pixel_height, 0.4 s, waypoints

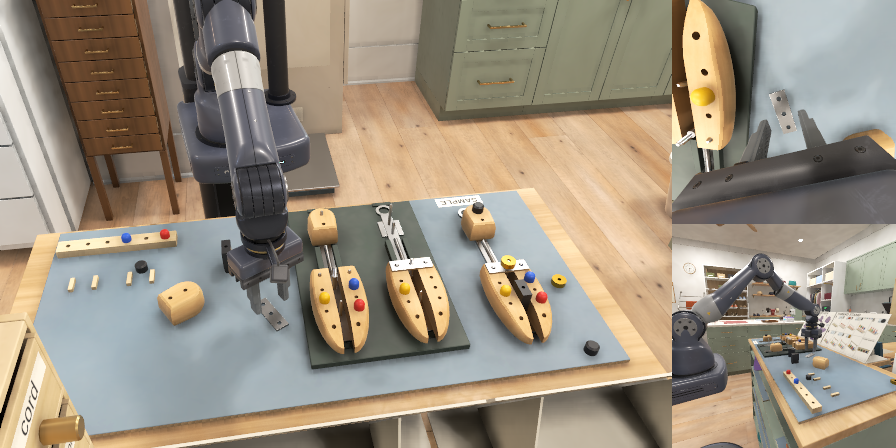R -103 716 656, 0 100 0, -80 0 -60, 42. Base. Camera 766, 1 64 77, 100 -1 0

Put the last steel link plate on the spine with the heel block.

R270309021 B500500500
